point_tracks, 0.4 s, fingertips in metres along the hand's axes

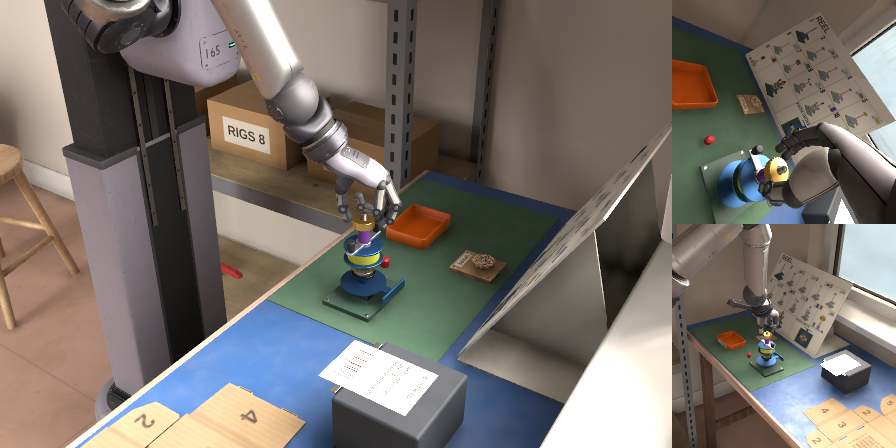R 41 -10 1036, 1 85 52, 98 9 -16, 37, tips 13 15 104, 20 64 105, 5 64 105, -8 34 55. Base. Camera 652, -1 -86 -51
0: (365.8, 137.9, 0.973)
1: (344.7, 214.3, 1.040)
2: (384.6, 217.7, 1.031)
3 thumb: (0.013, 0.015, 0.104)
4 index: (0.020, 0.064, 0.105)
5 middle: (0.005, 0.064, 0.105)
6 ring: (-0.008, 0.034, 0.055)
base: (0.000, 0.000, 0.000)

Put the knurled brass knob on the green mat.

0: (363.9, 138.8, 0.972)
1: (354.4, 209.2, 1.055)
2: (372.7, 227.2, 1.010)
3 thumb: (0.012, 0.015, 0.104)
